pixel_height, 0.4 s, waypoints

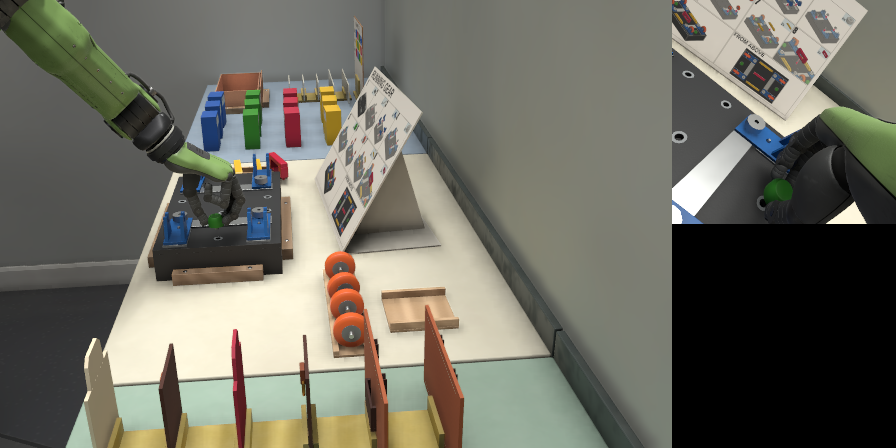R -216 467 1136, 2 100 2, 98 -3 19, 20, tips 15 29 125, 24 63 125, 6 64 126, -11 43 56. Base. Camera 566, -1 39 92, 100 3 0

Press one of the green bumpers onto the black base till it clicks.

R215218094500500500486t500512497i499495499m500493497r500500500 B500500500
